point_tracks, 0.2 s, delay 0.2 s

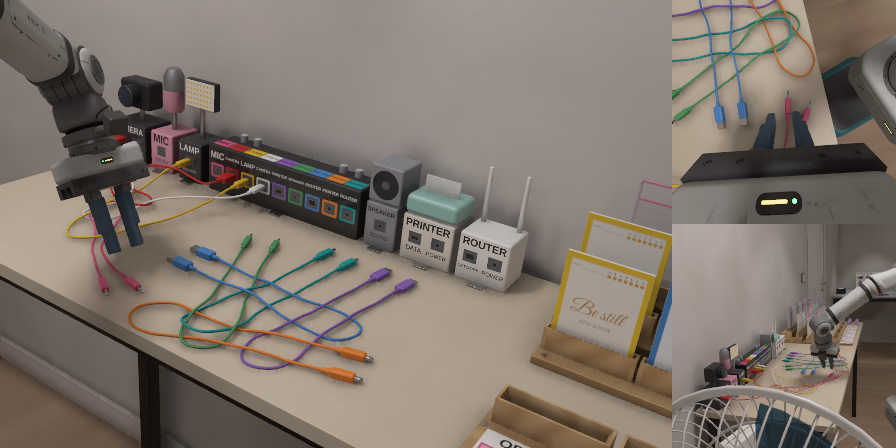R -283 22 998, 29 95 9, -67 27 -69, 24. Camera 508, 8 -91 -41
0: (94.4, 153.1, 0.987)
1: (136.8, 235.2, 1.013)
2: (108.3, 244.5, 0.983)

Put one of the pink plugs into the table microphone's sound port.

0: (92.9, 158.1, 0.986)
1: (134.4, 240.8, 1.011)
2: (105.5, 249.8, 0.981)
